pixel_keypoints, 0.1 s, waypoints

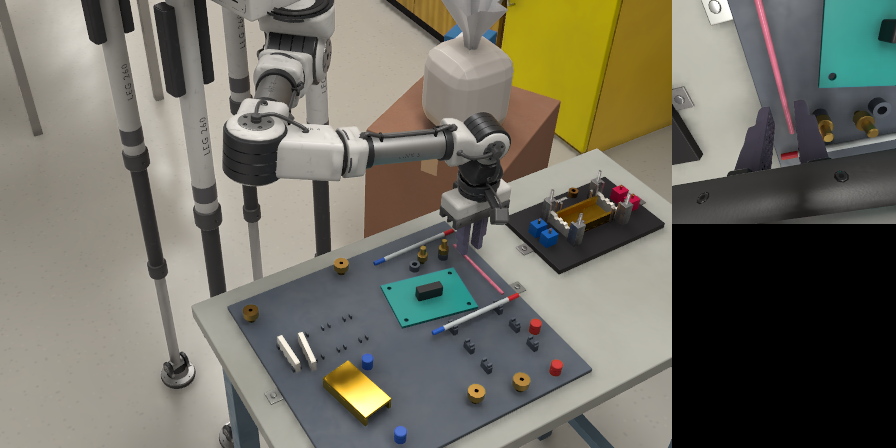R 232 34 1468, 0 75 66, -87 33 -37, 20. Base. Camera 1038, 0 -75 -66

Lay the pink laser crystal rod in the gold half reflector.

R646463493648537493629549493 B501500500
